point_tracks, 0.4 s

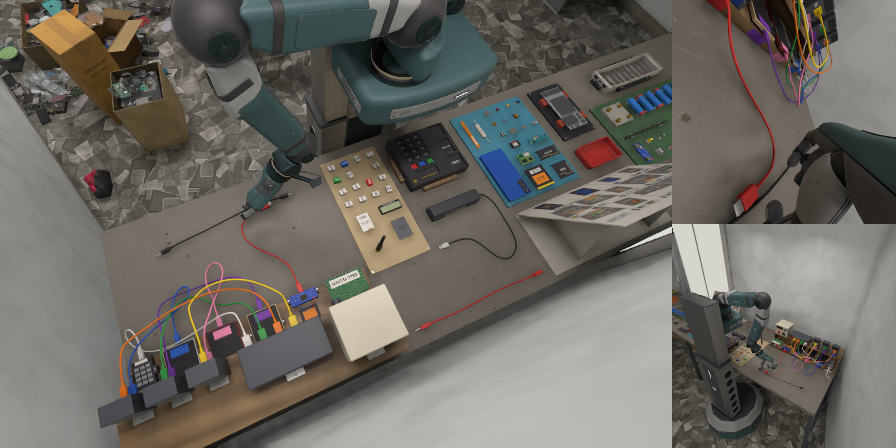R -216 -53 937, -38 17 91, -61 69 -38, 29, tips 16 16 107, 16 77 107, 7 43 74. Base. Camera 1690, 3 -38 -93
0: (263.8, 192.3, 0.828)
1: (261.8, 197.5, 0.946)
2: (249.2, 209.5, 0.927)
3: (0.016, 0.016, 0.107)
4: (0.016, 0.077, 0.107)
5: (0.007, 0.043, 0.074)
base: (0.000, 0.000, 0.000)

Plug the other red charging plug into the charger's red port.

0: (262.6, 195.8, 0.856)
1: (260.0, 198.6, 0.974)
2: (248.1, 210.8, 0.957)
4: (0.016, 0.078, 0.108)
